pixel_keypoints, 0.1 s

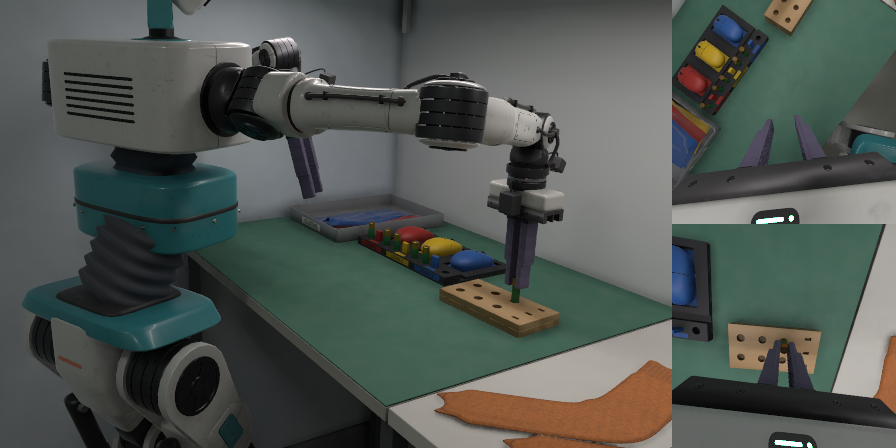R 315 96 1187, -2 96 27, 51 24 -82, 13. L -46 -67 1321, 23 95 20, -25 25 -93, 39. Base. Camera 474, 2 -96 -27

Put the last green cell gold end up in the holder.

R684470499672566497684573501 L461356500 B500500500
